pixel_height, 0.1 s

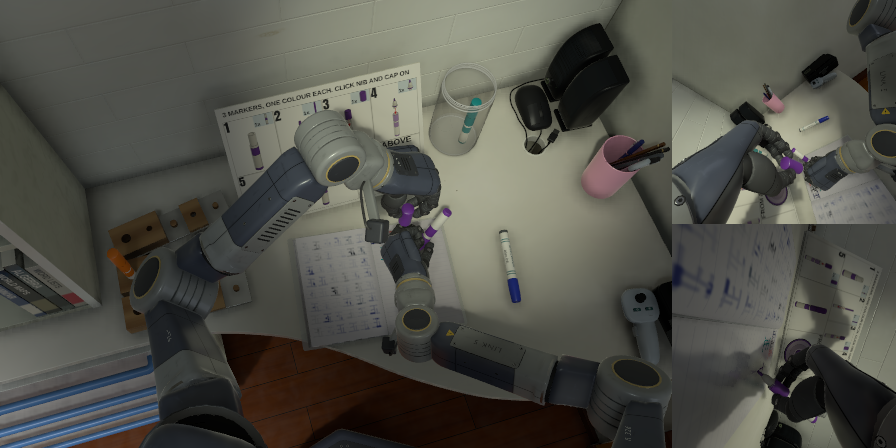R 169 1087 424, 58 53 62, -73 0 69, 13, tips 16 32 124, 24 61 125, 7 60 126, -10 43 56, -22 42 51. L 113 858 385, 0 100 -1, -96 0 -29, 11, tips 16 -34 124, 24 -61 125, 6 -58 126, -11 -43 56, -22 -42 51. Base. Camera 1132, 1 92 39, 100 -1 0

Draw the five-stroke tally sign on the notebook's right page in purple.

R419240050500500500487t501513496i499495499m499492497r500500500l500500500 L405208275500500500489t502489497i498508498m499504499r500500500l500500500 B500500500
